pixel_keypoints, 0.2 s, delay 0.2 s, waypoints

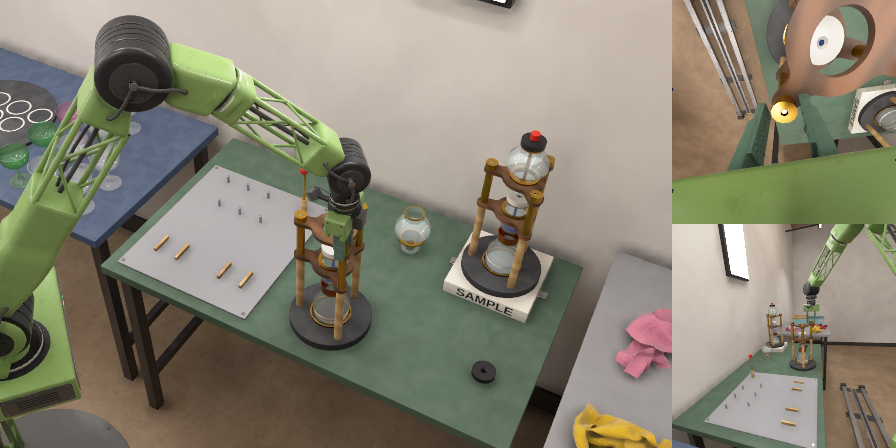R 16 60 1721, -2 72 69, 37 -64 67, 38. Base. Camera 1556, 4 -72 -69

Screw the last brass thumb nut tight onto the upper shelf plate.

R507480500502549504509530497 B500500500
